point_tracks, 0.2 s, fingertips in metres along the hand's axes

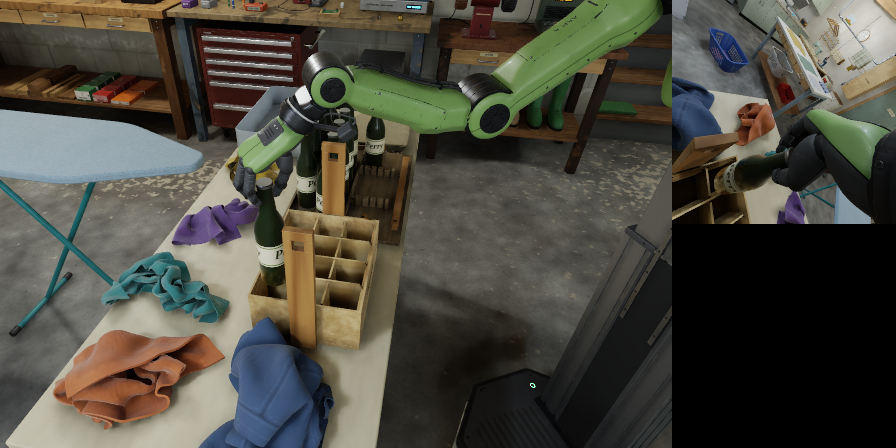R -121 -53 791, -12 63 77, -88 29 -37, 21, tips 15 29 124, 24 65 126, 7 64 125, -11 43 56. Base. Camera 773, 1 -79 -61
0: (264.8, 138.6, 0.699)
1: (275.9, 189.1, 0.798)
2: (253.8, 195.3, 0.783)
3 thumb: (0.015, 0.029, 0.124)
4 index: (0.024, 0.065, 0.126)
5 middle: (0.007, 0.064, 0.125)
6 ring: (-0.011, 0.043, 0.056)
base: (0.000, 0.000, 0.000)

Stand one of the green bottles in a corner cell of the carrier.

0: (265.8, 139.9, 0.694)
1: (272.3, 191.9, 0.790)
2: (258.3, 195.9, 0.780)
3 thumb: (0.018, 0.058, 0.113)
4 index: (0.022, 0.050, 0.121)
5 middle: (0.006, 0.050, 0.119)
